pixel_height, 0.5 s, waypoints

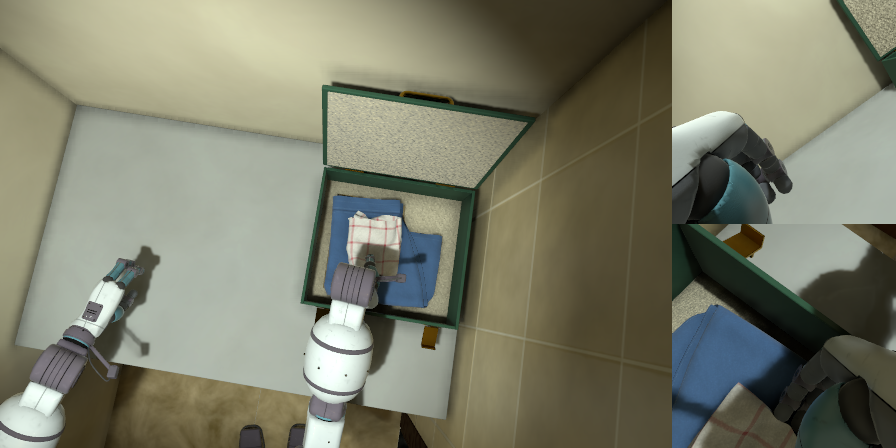R 86 1246 74, 14 77 63, 0 63 -78, 35, tips 21 30 153, 30 85 155, 6 86 155. L -504 1187 36, 13 91 40, -27 42 -87, 46, tips 21 -25 153, 30 -90 154, 6 -91 155. Base. Camera 1330, 0 99 15, 100 0 0

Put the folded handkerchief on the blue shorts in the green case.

R369269085500500500501t500500500i500500500m500500500 L132282142500500500499t501501499i499500500m500500500 B500500500
